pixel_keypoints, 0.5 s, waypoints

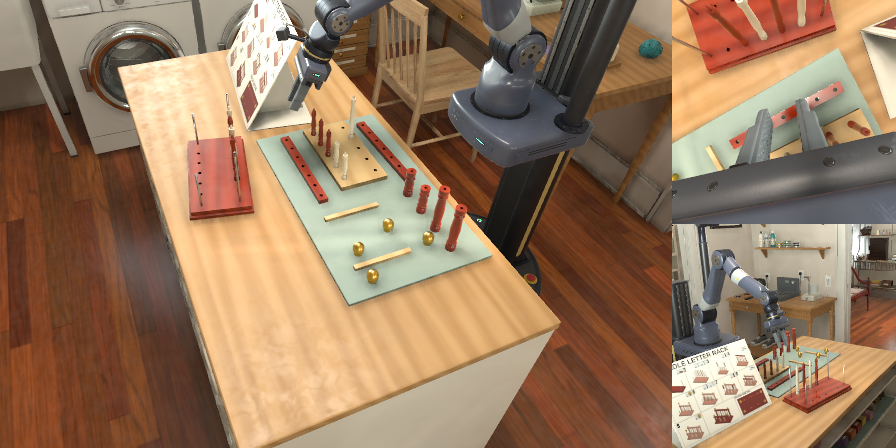R -99 -291 1258, -43 69 59, -19 -71 68, 27. Base. Camera 891, 4 -70 -71

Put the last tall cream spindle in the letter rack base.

R547235578527305576523289574 B500500500
